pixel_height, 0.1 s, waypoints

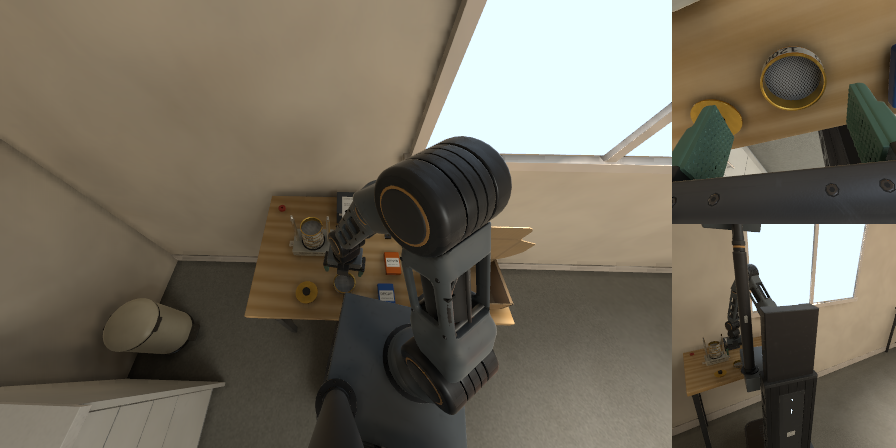R 26 675 264, 0 100 0, 99 0 -17, 94. Base. Head 13 58. Camera 782, 0 85 53, 100 0 0

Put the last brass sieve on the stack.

R343272088499509500500 B500500500 E498500
